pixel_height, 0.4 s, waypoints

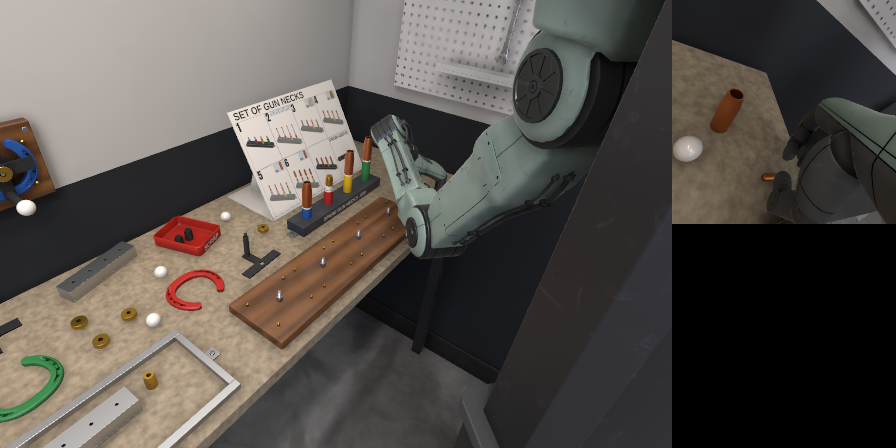R 277 614 1015, 7 100 2, 97 -7 24, 8, tips 22 37 129, 24 75 131, 8 53 89, -14 49 79. Base. Camera 644, 3 57 82, 100 -5 0

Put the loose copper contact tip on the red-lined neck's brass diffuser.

R420208000497499500499t500500500i500499500m500500500r500500500
